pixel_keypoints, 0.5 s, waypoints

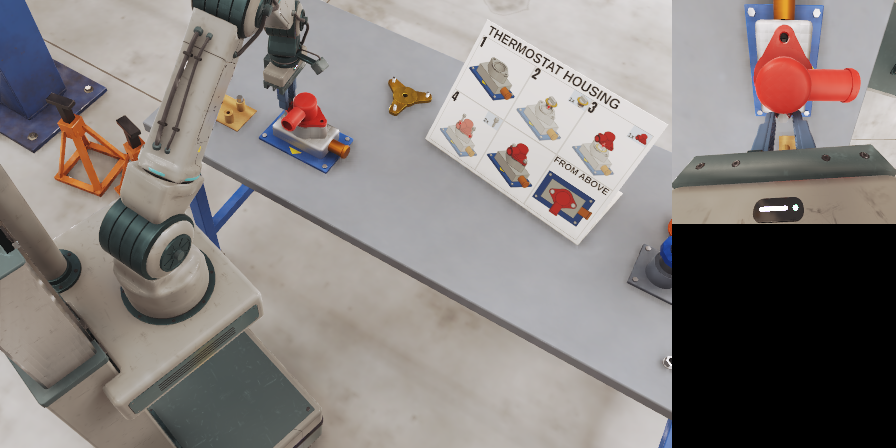R -109 -279 1408, -3 54 84, -45 74 -49, 22. Base. Camera 1144, 2 -54 -84

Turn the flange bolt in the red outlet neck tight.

R449252500453309496448317504 B500500500
